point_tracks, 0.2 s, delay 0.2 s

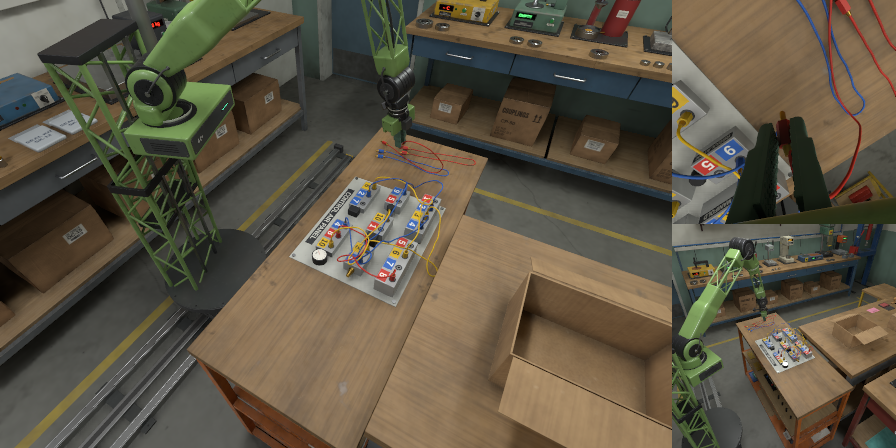R 229 -278 1265, 20 61 77, 72 -62 31, 13. Base. Camera 883, 0 -68 -73
0: (397.5, 116.3, 1.173)
1: (396.5, 147.3, 1.259)
2: (402.7, 142.1, 1.270)
base: (0.000, 0.000, 0.000)

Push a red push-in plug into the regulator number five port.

0: (391.2, 133.0, 1.141)
1: (398.1, 166.6, 1.203)
2: (401.8, 163.5, 1.211)
